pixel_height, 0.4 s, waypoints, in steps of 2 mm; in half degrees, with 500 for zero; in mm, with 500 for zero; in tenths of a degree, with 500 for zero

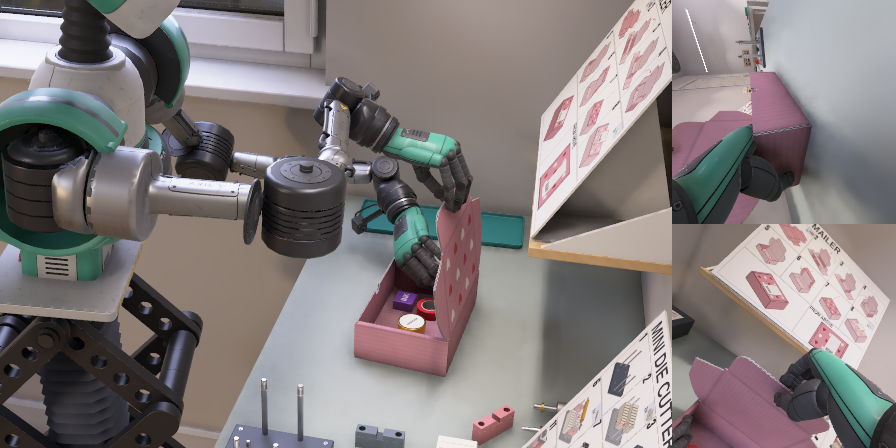R 186 659 1282, 39 92 -8, 90 -39 -20, 0, tips 16 41 124, 20 53 125, 4 52 127, -12 51 122, -28 50 110. L 198 876 1385, 73 60 -32, 37 4 93, 4, tips 15 -37 124, 21 -55 125, 4 -56 125, -13 -57 121, -28 -55 110. Base. Camera 1704, 1 48 88, 100 -2 0

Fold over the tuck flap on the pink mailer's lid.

R446204516490501457500t500524489i500490495m501495497r500495497l501498499 L442286410499500498496t503475489i499515494m500508496r500501500l501503499 B500500500
